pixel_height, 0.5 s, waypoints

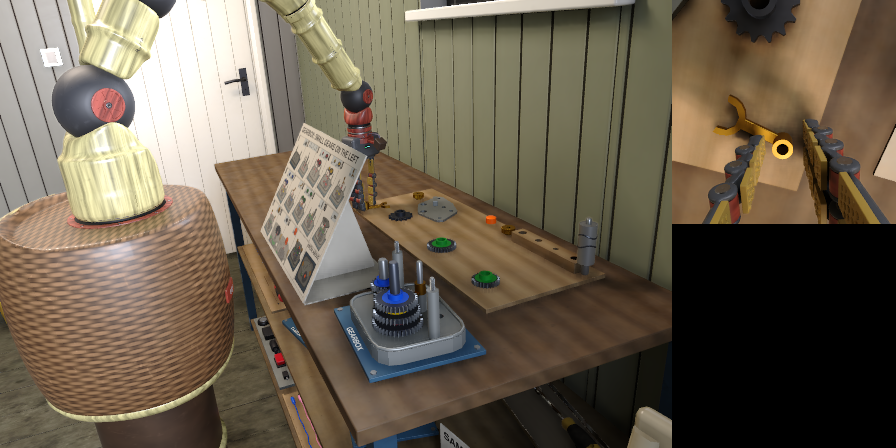R 35 458 1350, 0 100 1, -79 0 -62, 35. Base. Camera 494, -4 36 93, 100 10 0

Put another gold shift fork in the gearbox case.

R364199035500500500473 B500500500
